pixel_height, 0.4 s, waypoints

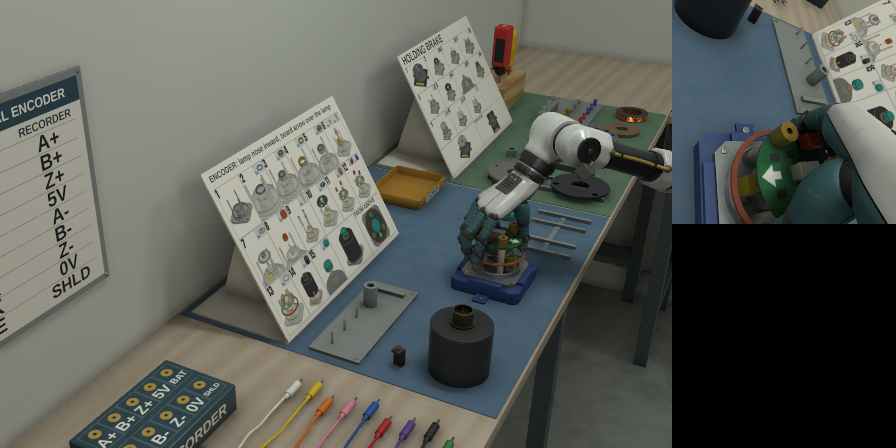R 289 732 1307, -3 100 -1, -89 -3 -46, 94, tips 15 -6 124, 21 102 125, 4 103 126, -12 98 122, -28 98 105. Base. Camera 797, 0 46 89, 100 0 0

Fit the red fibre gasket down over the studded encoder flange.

R498250063500500500502t500495499i500505499m500503500r500505500l500502499 B500500500
